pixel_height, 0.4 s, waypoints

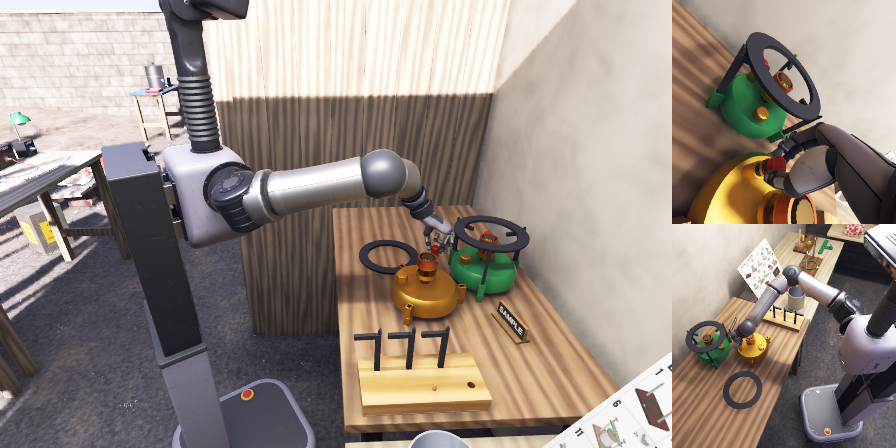R 273 550 870, -4 100 0, 97 4 -23, 16, tips 13 24 104, 19 52 105, 5 53 105, -8 36 47. Base. Camera 697, 0 48 88, 100 1 0

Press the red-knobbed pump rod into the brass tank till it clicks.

R434250136500500500485t501515496i499495498m500491496r500500500 B500500500
